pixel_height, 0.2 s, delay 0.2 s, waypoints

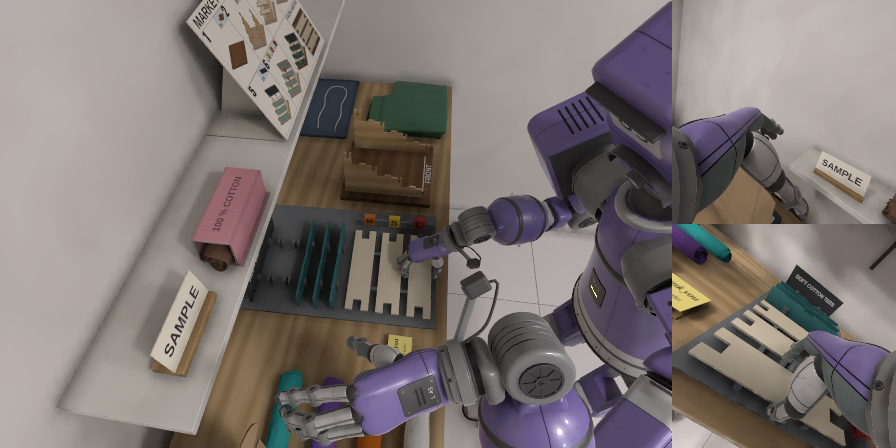R 167 998 642, -2 100 0, -99 -2 15, 56, tips 15 10 124, 24 82 126, 6 82 126, -10 40 66. L -40 508 196, -73 55 41, 63 31 71, 96, tips 15 12 123, 21 -106 124, 4 -106 125, -13 -107 122. Base. Camera 1026, -4 77 63, 100 5 0

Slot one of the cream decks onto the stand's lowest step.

R417268037500500500482t501520498i499491499m500490498r500500495 L323371517500500500500 B500500500
